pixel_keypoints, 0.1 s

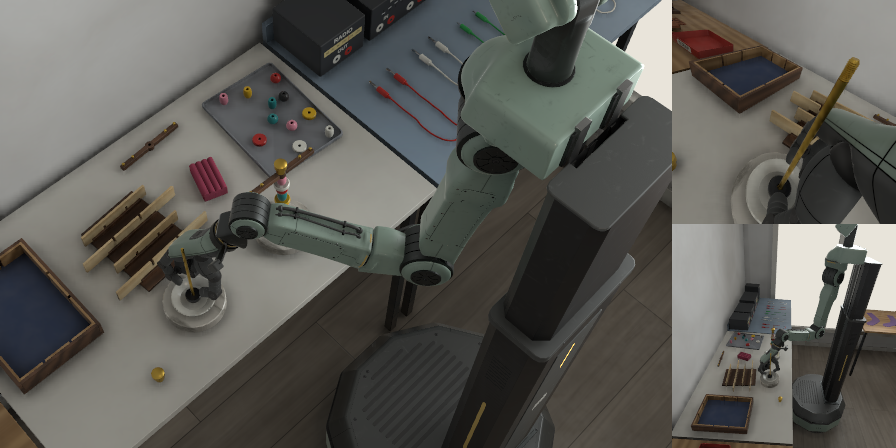R -290 132 1850, -7 78 62, -88 -34 33, 26, tips 23 25 129, 22 87 130, 8 53 84, -13 49 75. Base. Camera 1726, 2 -52 -85

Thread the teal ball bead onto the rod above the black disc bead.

R354528500366603499346589500t499500500i500500500m500500505r500499504 B500500500
